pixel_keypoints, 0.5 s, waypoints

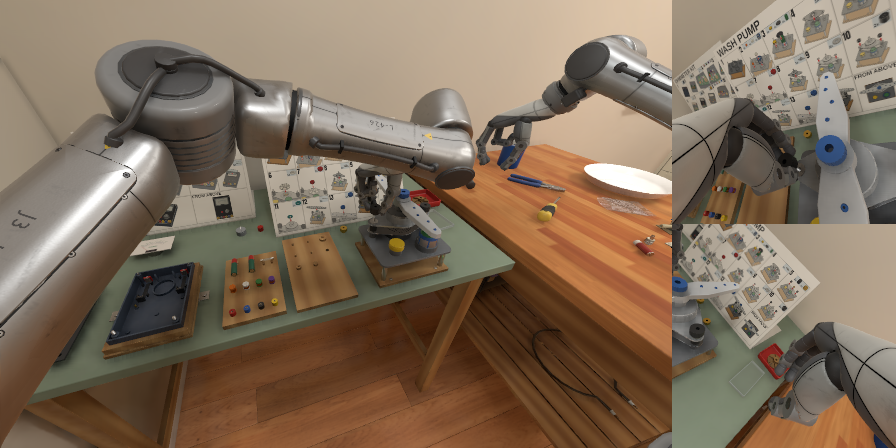R 385 -151 612, 0 81 59, -61 -47 64, 29, tips 15 28 134, 25 73 136, 7 73 135, -11 43 71. L 92 -41 578, 0 80 59, 71 42 -56, 15, tips 16 -35 134, 26 -64 135, 6 -67 135, -11 -47 60. Base. Camera 461, 0 -81 -59

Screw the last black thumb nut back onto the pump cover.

R677326500665409504648402496t500500500m500500500r500500500 L544403514541480519535474505t501485496i499508497m500509496r500501500 B500500500
